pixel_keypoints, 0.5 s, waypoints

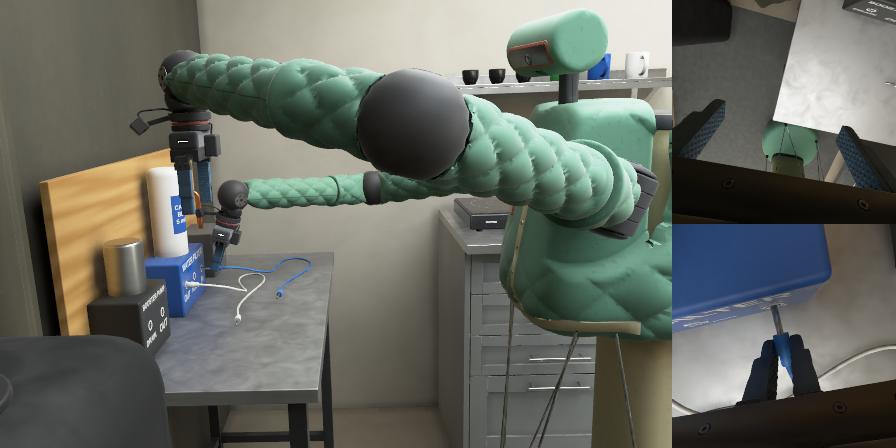R -338 117 1633, -27 94 21, 3 -21 98, 14. L -240 -40 1004, 4 98 21, 2 -21 98, 110. Base. Camera 523, -4 -98 -21

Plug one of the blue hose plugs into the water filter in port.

R383501500373562504375559496 L355360500370456500352475500 B500500500
